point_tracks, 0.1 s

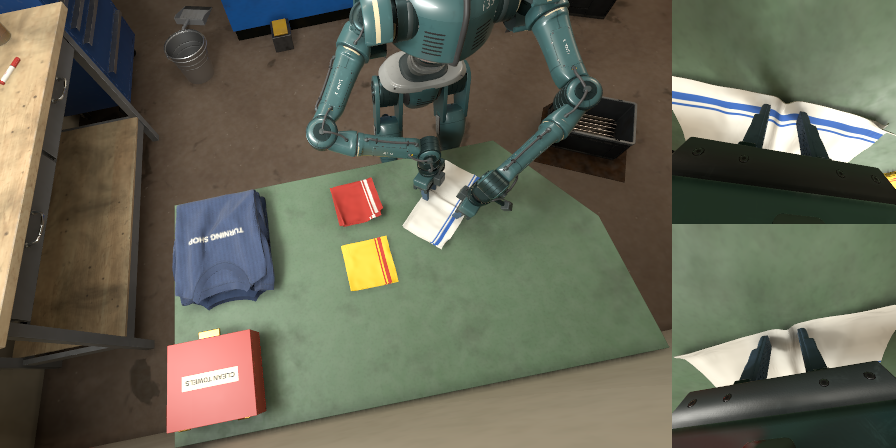R 309 -107 1134, 24 48 85, 59 -76 27, 37. L 397 -45 1100, -7 28 96, -58 77 -27, 36. Base. Camera 1843, -8 -38 -92
0: (428.2, 168.4, 1.032)
1: (424.0, 197.1, 1.126)
2: (432.9, 184.4, 1.141)
10: (476.4, 195.5, 0.985)
11: (454.7, 215.5, 1.093)
12: (463.2, 202.3, 1.108)
base: (0.000, 0.000, 0.000)

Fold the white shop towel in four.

0: (427.7, 169.2, 1.035)
1: (424.2, 196.9, 1.130)
2: (431.8, 186.0, 1.143)
10: (476.1, 196.3, 0.988)
11: (455.0, 215.1, 1.096)
12: (462.4, 203.5, 1.109)
